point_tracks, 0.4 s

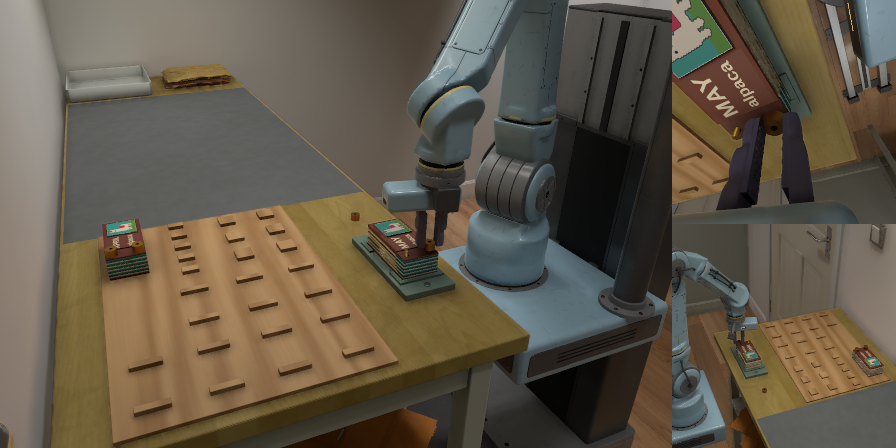R 146 19 838, 0 89 45, 99 -8 14, 15. Camera 1247, -1 -89 -45
0: (440.2, 159.3, 0.785)
1: (422.2, 237.0, 0.836)
2: (445.3, 235.1, 0.841)

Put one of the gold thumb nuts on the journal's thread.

0: (440.1, 161.0, 0.779)
1: (427.4, 236.2, 0.838)
2: (439.7, 239.9, 0.828)
